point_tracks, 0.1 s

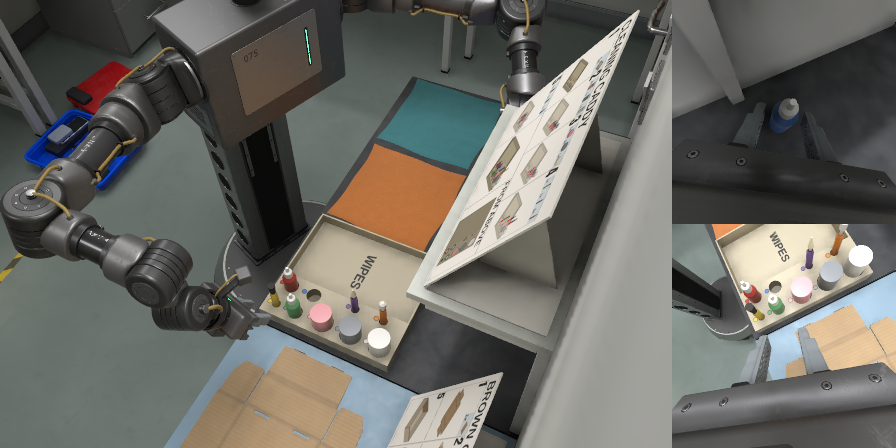R -150 164 1243, 45 15 88, 73 51 -46, 36. L 451 42 1427, 32 94 16, -92 34 -17, 46. Base. Camera 1253, -8 -60 -80
0: (215.3, 309.2, 1.138)
1: (244.2, 303.0, 1.256)
2: (264.5, 320.0, 1.231)
10: (531.1, 189.4, 1.408)
11: (532.9, 247.8, 1.421)
12: (559.7, 237.1, 1.432)
base: (0.000, 0.000, 0.000)

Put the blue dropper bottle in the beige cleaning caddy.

0: (215.2, 309.2, 1.138)
1: (244.2, 303.0, 1.256)
2: (264.5, 320.0, 1.231)
10: (531.6, 192.3, 1.409)
11: (533.5, 250.6, 1.422)
12: (560.3, 239.9, 1.433)
